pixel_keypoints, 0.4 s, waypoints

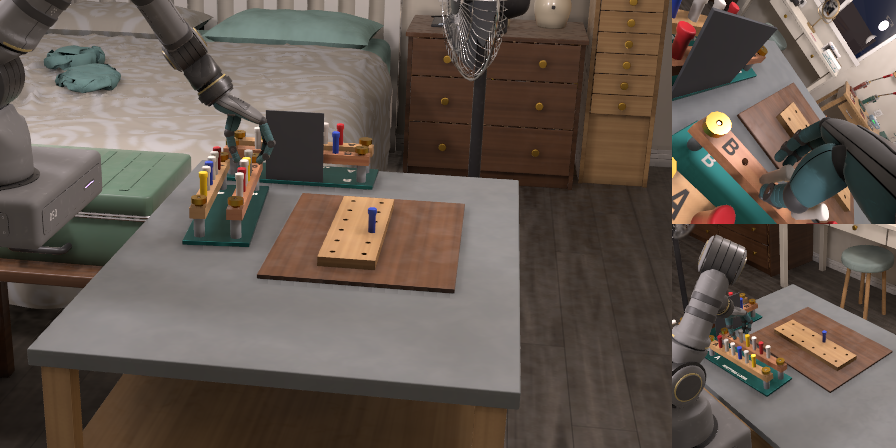R -155 -119 1975, -2 96 26, 100 3 -5, 28, tips 13 20 104, 18 60 105, 4 61 105. Base. Camera 662, 2 -94 -34

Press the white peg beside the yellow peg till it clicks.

R411273495397375495427376495t500499500i500499500m499499500 B500500500
